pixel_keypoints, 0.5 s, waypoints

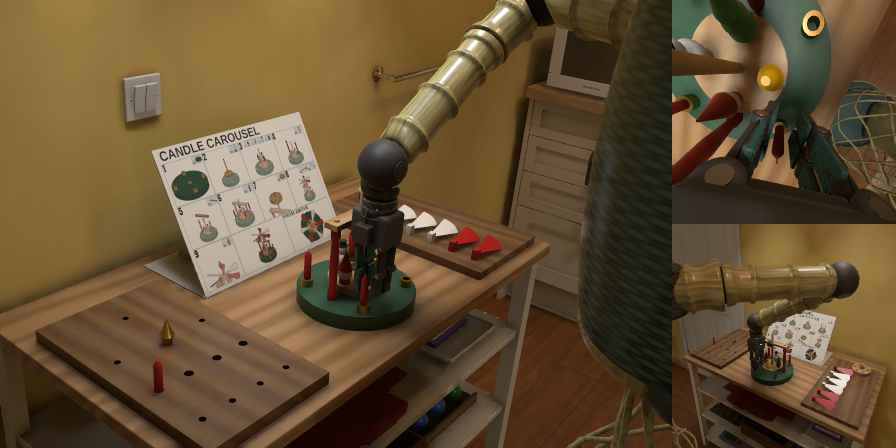R 67 107 1390, -6 91 41, 77 30 -56, 25. Base. Camera 752, 6 -91 -41

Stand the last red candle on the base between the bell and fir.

R540484493524566496547581493 B500500500
